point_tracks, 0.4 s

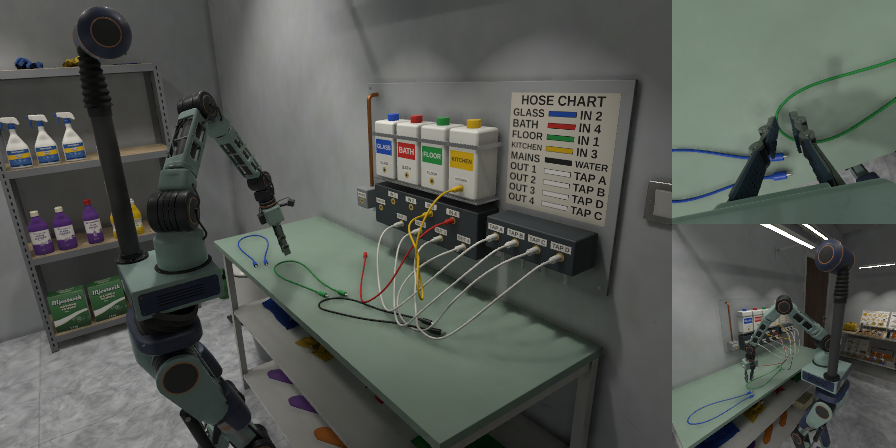R -194 92 1760, 28 87 40, 38 28 -88, 23. Base. Camera 700, -6 -95 -32
0: (273.5, 219.5, 1.712)
1: (282.5, 245.4, 1.779)
2: (285.6, 249.1, 1.741)
base: (0.000, 0.000, 0.000)

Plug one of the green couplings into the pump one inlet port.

0: (279.3, 210.4, 1.651)
1: (292.1, 237.3, 1.712)
2: (292.7, 241.3, 1.672)
